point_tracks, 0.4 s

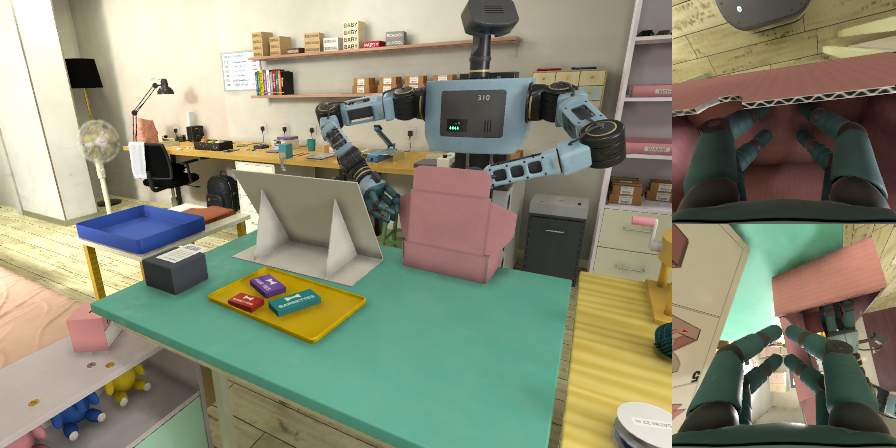R 159 -29 1183, 50 77 -41, 83 -29 47, 3, tips 19 -10 131, 19 9 131, -19 7 130, -19 -10 131. L 351 93 1169, -6 95 30, 73 25 -64, 28, tips 18 23 131, 19 -22 131, -19 -22 131, -19 22 131. Base. Camera 493, -3 -95 -32
0: (368.3, 182.6, 1.232)
1: (387.4, 214.1, 1.178)
2: (393.5, 211.9, 1.188)
3: (0.019, -0.010, 0.131)
4: (0.019, 0.009, 0.131)
5: (-0.019, 0.007, 0.130)
6: (-0.019, -0.010, 0.131)
10: (465.7, 215.1, 1.133)
11: (466.9, 258.3, 1.154)
12: (451.2, 253.1, 1.184)
13: (0.018, 0.023, 0.131)
14: (0.019, -0.022, 0.131)
15: (-0.019, -0.022, 0.131)
16: (-0.019, 0.022, 0.131)
base: (0.000, 0.000, 0.000)

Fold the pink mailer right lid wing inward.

0: (390.2, 184.7, 1.244)
1: (404.2, 215.6, 1.175)
2: (411.0, 214.4, 1.183)
4: (0.019, 0.010, 0.131)
5: (-0.019, 0.012, 0.132)
10: (466.6, 219.3, 1.137)
11: (466.5, 262.1, 1.159)
12: (450.9, 256.6, 1.189)
13: (0.019, 0.023, 0.133)
14: (0.019, -0.023, 0.131)
15: (-0.019, -0.023, 0.131)
16: (-0.019, 0.023, 0.131)
